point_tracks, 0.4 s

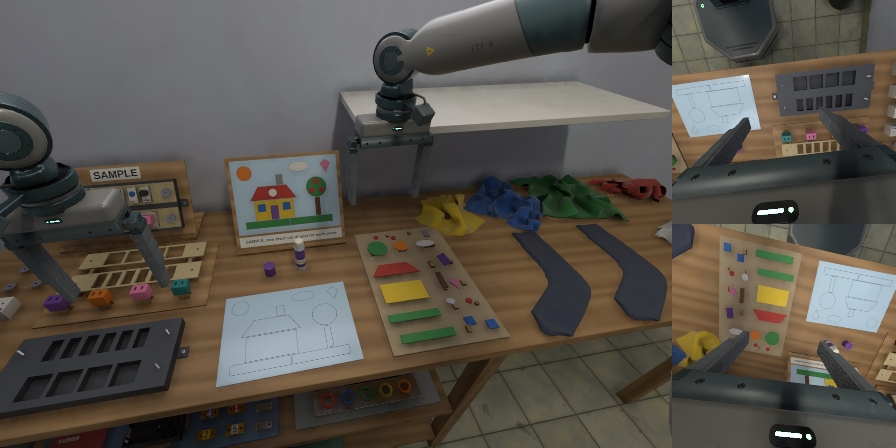R 102 -64 622, 0 78 63, -98 13 -16, 128. L -358 99 477, 0 78 63, -98 13 -16, 128. Base. Head -12 39. Camera 1406, 0 -78 -63
0: (389.5, 139.4, 0.547)
1: (415.2, 189.2, 0.634)
2: (349.3, 197.1, 0.611)
10: (75.8, 227.6, 0.402)
11: (66.1, 291.1, 0.465)
12: (165.2, 276.4, 0.489)
base: (0.000, 0.000, 0.000)
head: (-0.208, 0.680)

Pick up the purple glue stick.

0: (390.1, 152.1, 0.556)
1: (414.9, 200.5, 0.642)
2: (350.3, 208.7, 0.615)
10: (76.0, 227.5, 0.402)
11: (66.2, 291.0, 0.466)
12: (165.3, 276.4, 0.489)
